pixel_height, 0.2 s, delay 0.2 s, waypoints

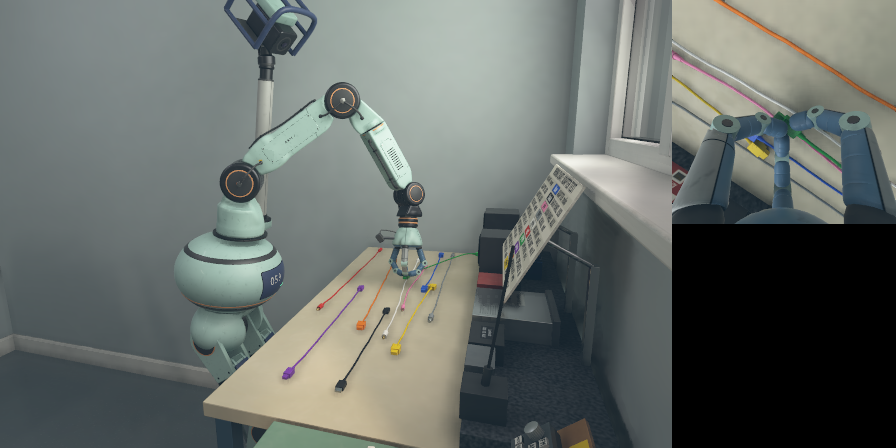R 203 457 1332, -6 97 -25, 29 26 92, 8, tips 0 -5 130, 15 7 132, -13 5 132. Base. Camera 487, -1 21 98, 100 3 0

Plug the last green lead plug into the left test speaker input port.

R395270038500527501492t500500499i494498496m506500497 B500500500
